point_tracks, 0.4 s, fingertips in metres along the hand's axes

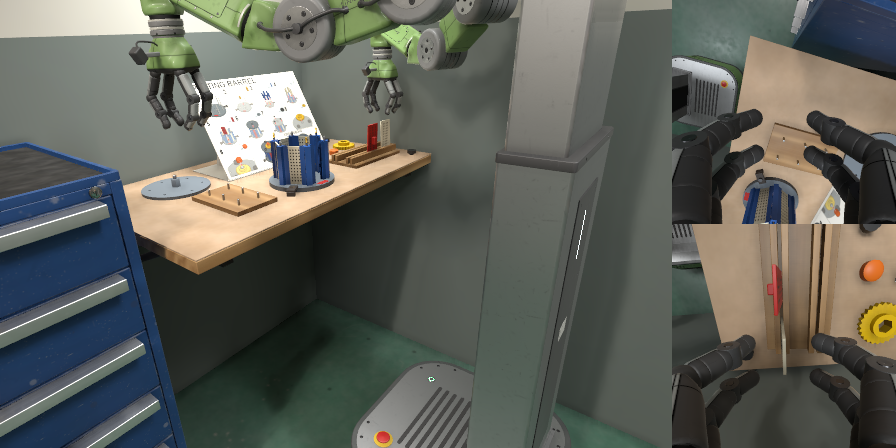R 148 -370 1407, 4 91 40, -74 -24 62, 48, tips 18 -32 147, 18 32 146, -18 32 146, -18 -32 147. L -295 -200 850, 5 92 39, -91 -13 40, 38, tips 18 27 146, 18 -27 146, -18 -26 146, -18 27 147. Base. Camera 1179, -4 -92 -40
0: (381.3, 68.2, 1.359)
1: (390.0, 108.5, 1.386)
2: (372.7, 106.8, 1.429)
3 thumb: (0.018, -0.032, 0.147)
4 index: (0.018, 0.032, 0.146)
5 middle: (-0.018, 0.032, 0.146)
6 ring: (-0.018, -0.032, 0.147)
10: (170.7, 53.4, 0.803)
11: (171.4, 119.2, 0.862)
12: (194.3, 120.1, 0.838)
13 thumb: (0.018, 0.027, 0.146)
14 index: (0.018, -0.027, 0.146)
15 middle: (-0.018, -0.026, 0.146)
16 ring: (-0.018, 0.027, 0.147)
base: (0.000, 0.000, 0.000)

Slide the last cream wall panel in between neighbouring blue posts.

0: (380.9, 73.2, 1.363)
1: (389.5, 113.3, 1.390)
2: (372.4, 111.6, 1.433)
6 ring: (-0.018, -0.032, 0.146)
10: (170.7, 53.4, 0.803)
11: (171.4, 119.2, 0.862)
12: (194.4, 120.1, 0.838)
15 middle: (-0.018, -0.027, 0.146)
16 ring: (-0.018, 0.027, 0.146)
